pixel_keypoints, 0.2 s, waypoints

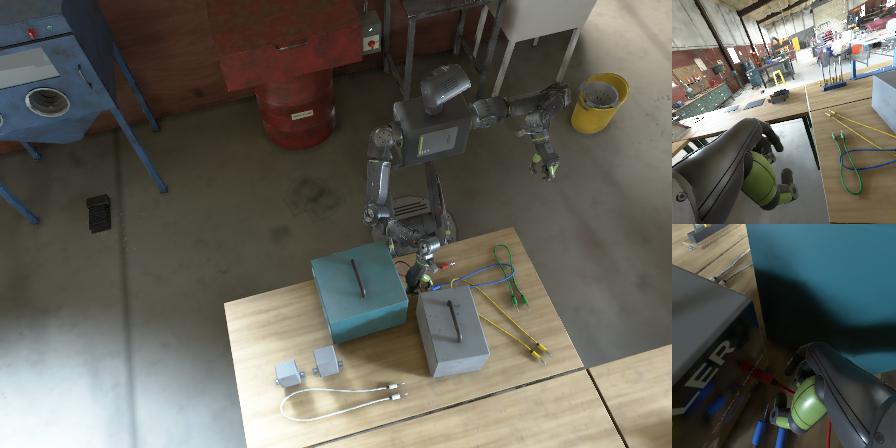R 346 273 2101, 44 72 54, -89 41 18, 15, tips 17 26 106, 17 68 107, 6 44 74, -10 40 66, -22 39 60. L 781 -177 2029, -10 80 59, -53 -55 65, 15, tips 17 -26 107, 17 -68 108, 6 -43 75, -10 -40 66, -21 -39 60. Base. Camera 2040, -6 -50 -86

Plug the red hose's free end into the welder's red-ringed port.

R575569495591593499581601498t500500500i500501500m500500500r500500500l500500500 L711389500696426502705434498t501500500i500500500m500500500r500499500l499500500 B500500500
